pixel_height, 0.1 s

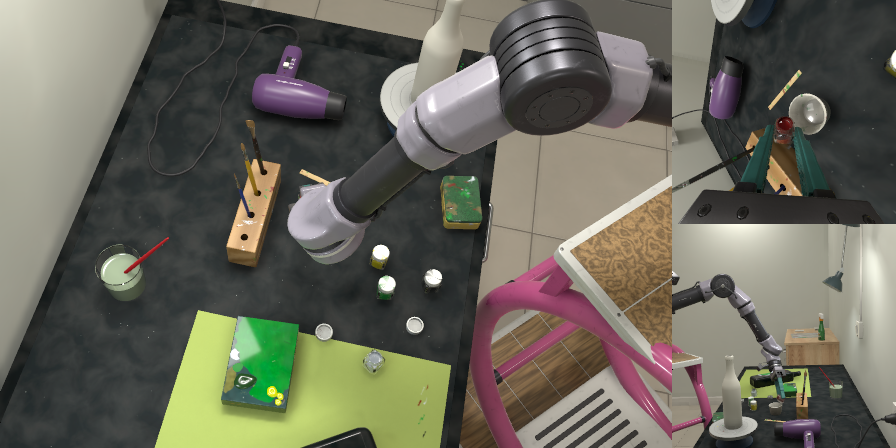R 21 1113 641, -9 78 61, 20 62 -76, 27. Camera 1190, 5 88 47, 100 -6 0

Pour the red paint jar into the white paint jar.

R309197076502520518473
